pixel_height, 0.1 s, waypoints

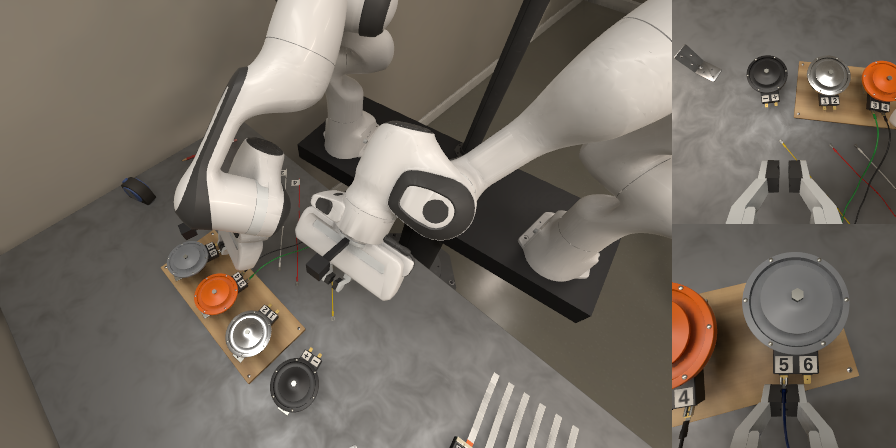R -270 650 355, -48 84 -27, -50 -1 87, 4. L -14 531 221, -39 79 -47, -78 0 63, 8. Camera 706, -2 84 54, 100 2 0

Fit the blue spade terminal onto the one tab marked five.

R220247054499496501496 L333279175500500500501
